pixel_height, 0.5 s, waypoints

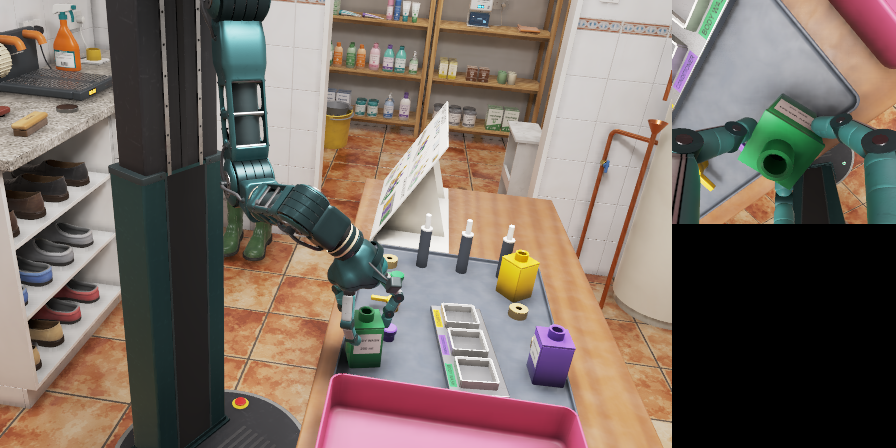R 93 613 882, 19 98 2, -97 19 -12, 57, tips 0 -36 151, 33 19 152, -33 19 152. Base. Camera 692, 3 44 90, 100 -7 0

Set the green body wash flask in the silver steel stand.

R366310107489501492485t500530486i461478478m539478478 B500500500
